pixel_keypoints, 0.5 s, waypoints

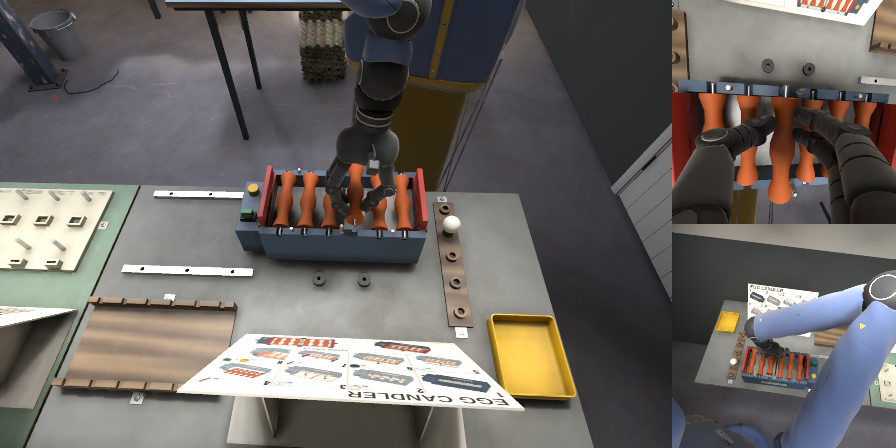R 41 -44 745, -12 70 70, -99 -10 -7, 19, tips 0 -20 176, 15 20 178, -15 22 178. Base. Camera 1570, -2 -56 -83

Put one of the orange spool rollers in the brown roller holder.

R530388490525464490513462492t500527488i500479492m500477491 B500500500
